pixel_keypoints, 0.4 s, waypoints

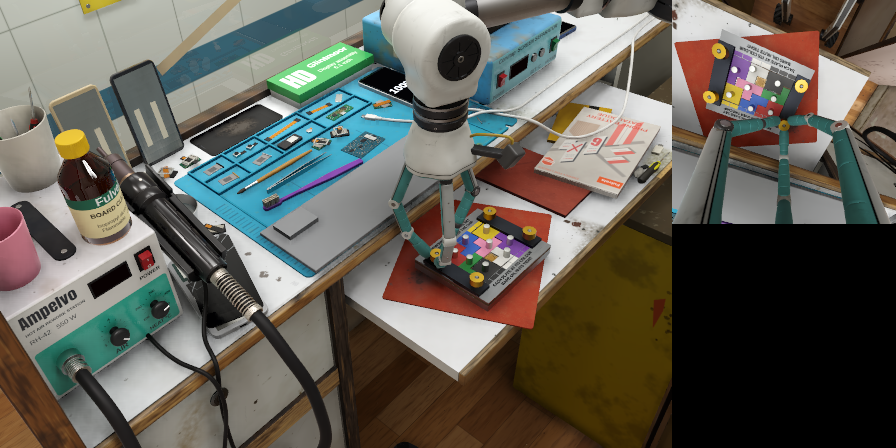R 132 37 841, 9 75 65, -80 44 -40, 13, tips 0 -13 199, 11 6 199, -11 7 199. Base. Camera 1339, -8 -75 -65

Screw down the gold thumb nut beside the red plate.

R601428498601523507597553489t500497500i502502500m497501500 B500500500
